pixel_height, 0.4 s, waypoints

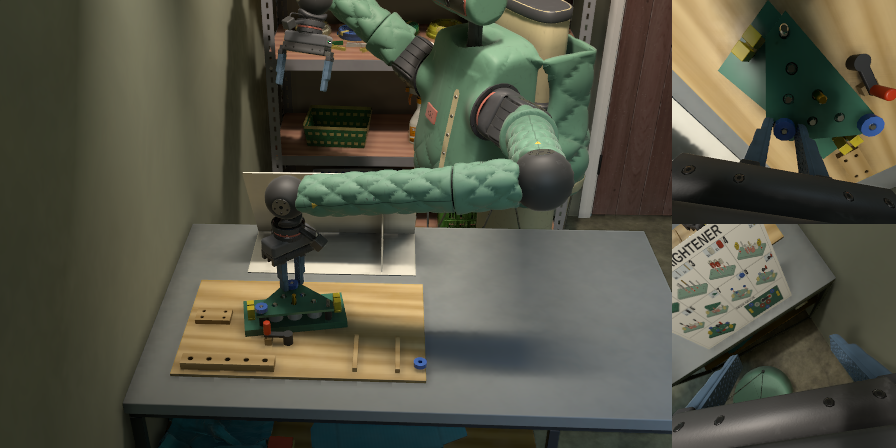R -102 811 1958, -18 90 -39, -91 0 41, 110. L -117 1065 1479, 0 100 0, -80 0 -60, 29. Base. Camera 1140, -1 53 85, 100 2 0

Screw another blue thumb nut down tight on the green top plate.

L291281075500502500493 B500500500
